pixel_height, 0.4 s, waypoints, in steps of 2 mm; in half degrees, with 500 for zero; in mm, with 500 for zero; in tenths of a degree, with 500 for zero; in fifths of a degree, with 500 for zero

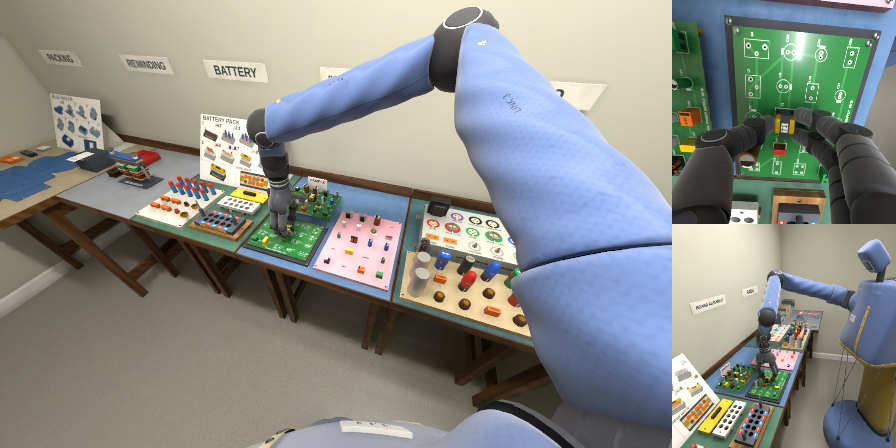R -173 560 581, 0 100 -1, -32 -1 -95, 21, tips 0 -22 177, 15 22 178, -15 21 178. Base. Head -7 43. Camera 1423, 0 69 73, 100 0 0

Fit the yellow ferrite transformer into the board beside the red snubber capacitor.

R287227430500501500499t500499500i500500500m500500500 E501500
